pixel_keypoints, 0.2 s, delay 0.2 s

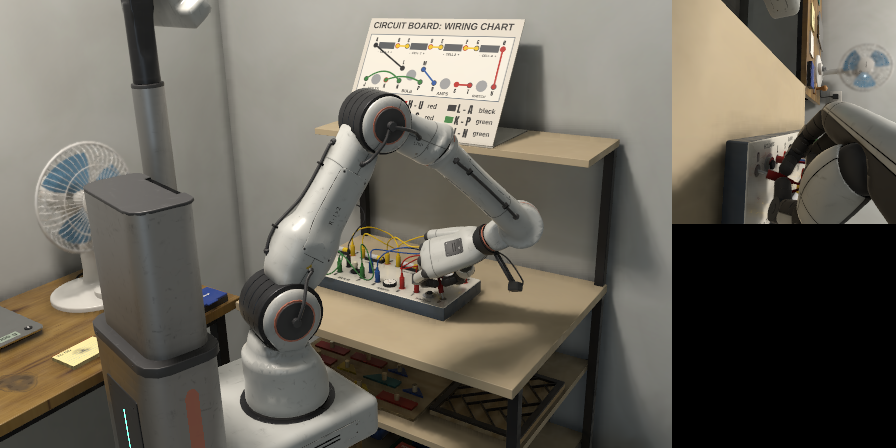R 235 136 1677, 0 43 90, -100 5 -2, 0, tips 24 52 155, 26 78 157, 10 64 90, -15 61 80, -31 59 73. Camera 1519, -5 -94 -34

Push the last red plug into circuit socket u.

R609559493607588494598589494t501505498i501495498m500500500r500500500l501500500
